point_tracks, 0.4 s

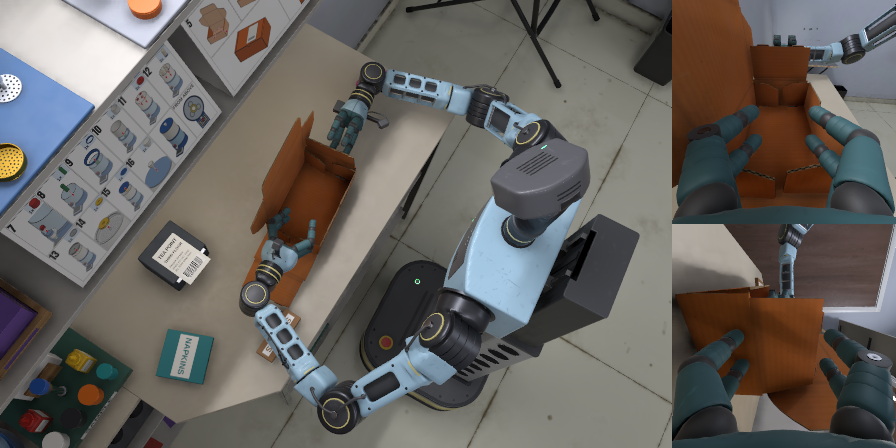R 3 -189 1531, -41 85 -33, 5 -34 -94, 83, tips 19 -50 131, 19 50 131, -19 50 131, -19 -49 131. L -89 -4 1481, 42 -77 48, 90 42 -12, 51, tips 19 33 131, 19 -34 132, -19 -33 131, -19 33 131. Base. Camera 1491, 5 -33 -94
0: (355.4, 108.5, 1.571)
1: (335.0, 156.0, 1.579)
2: (337.2, 136.9, 1.482)
3: (0.019, -0.050, 0.131)
4: (0.019, 0.050, 0.131)
5: (-0.019, 0.050, 0.131)
6: (-0.019, -0.049, 0.131)
10: (274.3, 261.7, 1.424)
11: (310.9, 227.6, 1.477)
12: (284.4, 215.3, 1.485)
13: (0.019, 0.033, 0.131)
14: (0.019, -0.034, 0.132)
15: (-0.019, -0.033, 0.131)
16: (-0.019, 0.033, 0.131)
base: (0.000, 0.000, 0.000)

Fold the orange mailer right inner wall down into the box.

0: (354.5, 110.5, 1.577)
1: (334.6, 154.0, 1.566)
2: (335.9, 143.0, 1.509)
3: (0.019, -0.028, 0.122)
4: (0.019, 0.024, 0.123)
5: (-0.019, 0.024, 0.123)
6: (-0.019, -0.025, 0.123)
10: (275.0, 263.2, 1.433)
11: (311.3, 228.9, 1.485)
12: (284.8, 216.5, 1.492)
13: (0.019, 0.034, 0.131)
14: (0.019, -0.033, 0.132)
15: (-0.019, -0.032, 0.130)
16: (-0.019, 0.036, 0.131)
